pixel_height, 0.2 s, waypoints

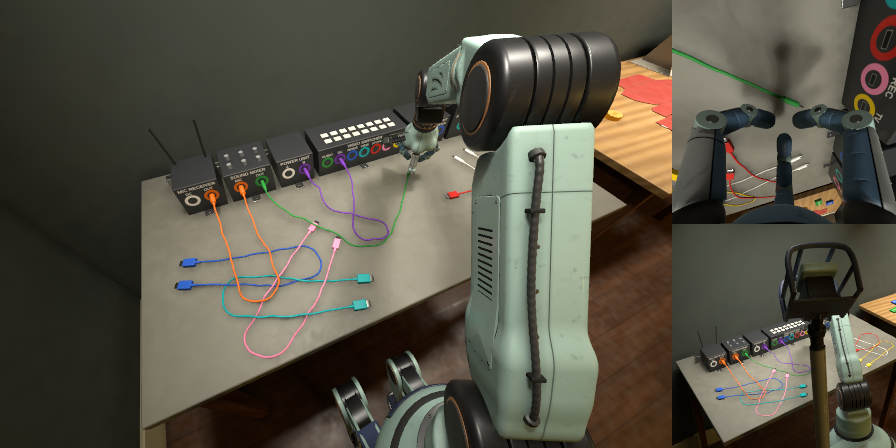R 228 522 635, 7 97 22, 29 -23 93, 23, tips 0 -19 133, 16 10 133, -17 10 133. Base. Camera 589, 0 79 61, 100 0 0

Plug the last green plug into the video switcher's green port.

R416164051501500499499t500499501i501500500m500500500 B500501500
